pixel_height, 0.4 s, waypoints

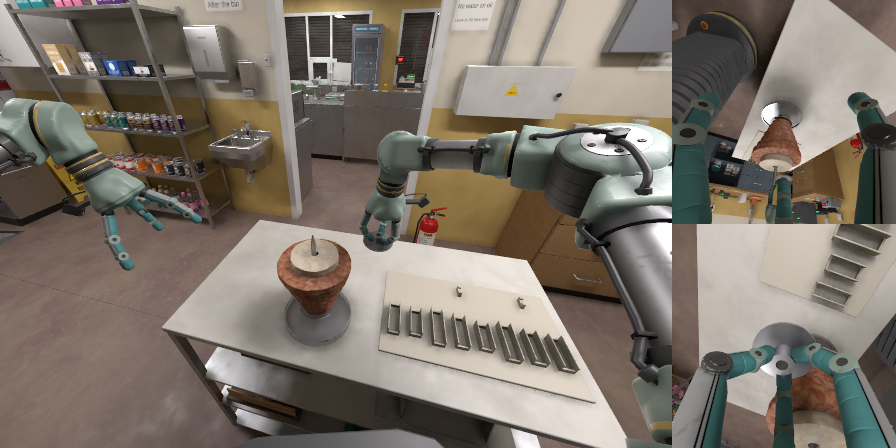R 114 393 505, -3 99 16, -44 13 -89, 20, tips 0 -19 145, 15 8 145, -16 9 146. L -375 317 412, 37 93 1, -63 25 74, 142, tips 0 82 147, 71 -41 147, -71 -41 147. Base. Camera 649, 0 57 82, 100 0 0

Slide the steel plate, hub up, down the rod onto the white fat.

R333215347500483499503t500529481i465480468m537479468 L160234332500500500500 B500500500
